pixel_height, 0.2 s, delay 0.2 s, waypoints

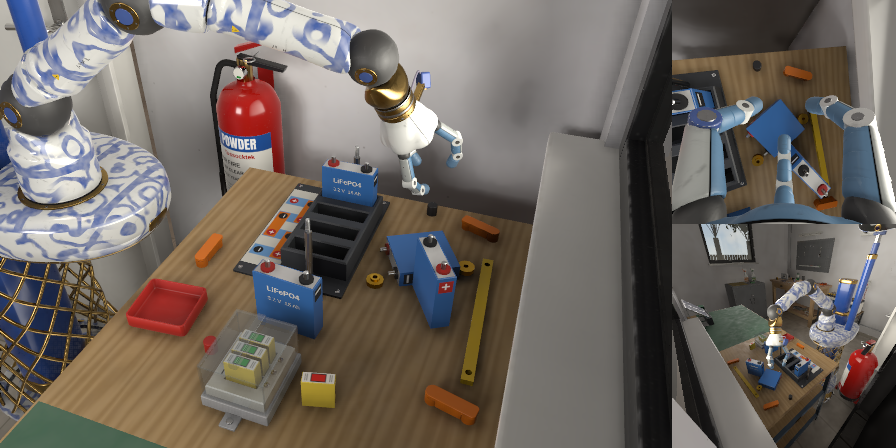R 154 524 839, 43 86 27, 54 -1 -84, 56, tips 0 -36 146, 31 18 146, -31 18 147. Base. Camera 692, 0 61 80, 100 0 0

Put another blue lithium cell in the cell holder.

R429168167500500500499t500499500i500500500m499500500 B529502499
